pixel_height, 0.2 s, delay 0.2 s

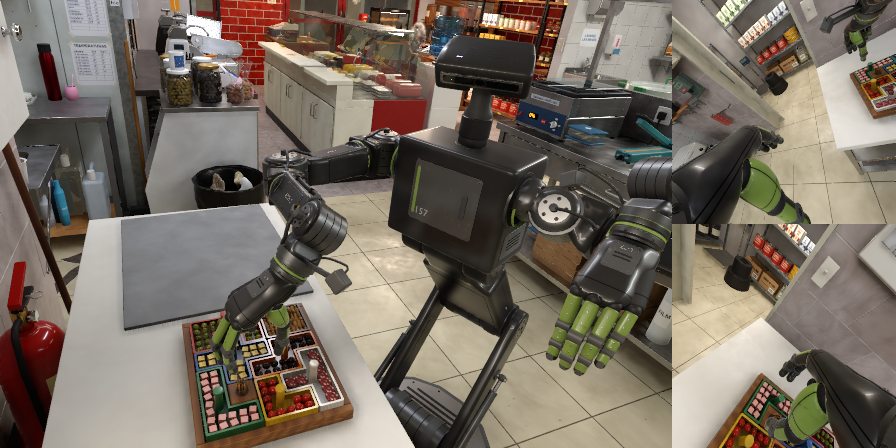R -90 502 508, 0 100 -2, -89 -1 -46, 60, tips 14 9 124, 24 84 125, 6 84 126, -10 40 66, -22 39 59. L 344 380 455, 0 100 0, 70 0 71, 96, tips 15 12 123, 21 -106 124, 4 -106 125, -13 -107 122, -28 -104 102. Base. Camera 684, 3 46 89, 100 -7 0

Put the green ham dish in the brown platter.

R286366182502470500499t500500500i500500500m500500500r500500500l500500499 L574332304 B500500500
